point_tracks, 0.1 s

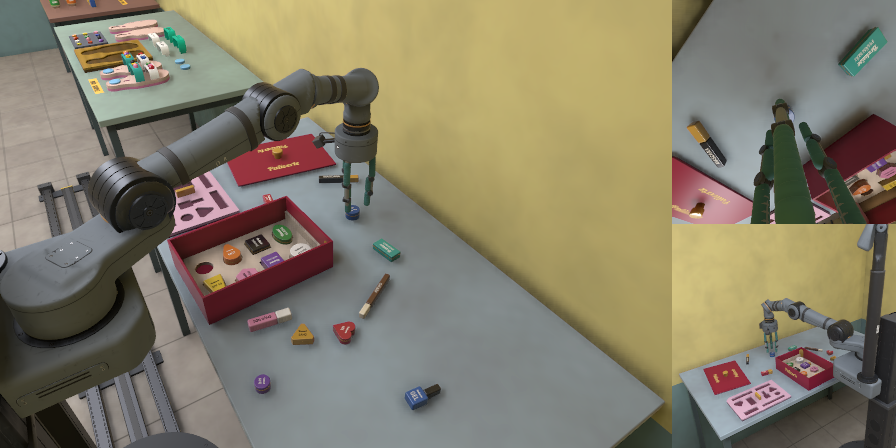R 46 -61 1196, -1 78 62, 52 53 -67, 50. Base. Camera 755, 0 -78 -63
0: (354.4, 158.4, 1.121)
1: (345.6, 192.6, 1.219)
2: (360.5, 206.3, 1.172)
base: (0.000, 0.000, 0.000)

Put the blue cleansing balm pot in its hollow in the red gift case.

0: (353.8, 163.2, 1.129)
1: (345.0, 196.7, 1.227)
2: (359.9, 210.6, 1.180)
